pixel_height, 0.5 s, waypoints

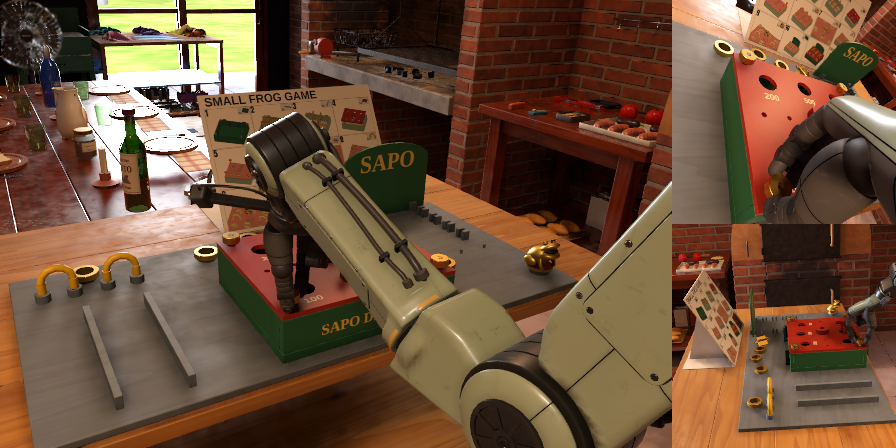R -50 407 715, -1 100 0, 12 0 99, 19, tips 19 36 149, 31 74 150, 8 74 149, -13 51 68. Base. Camera 522, 1 39 92, 100 -3 0

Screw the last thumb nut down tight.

R289289115499590499485t502515497i499493498m500496499 B500500500
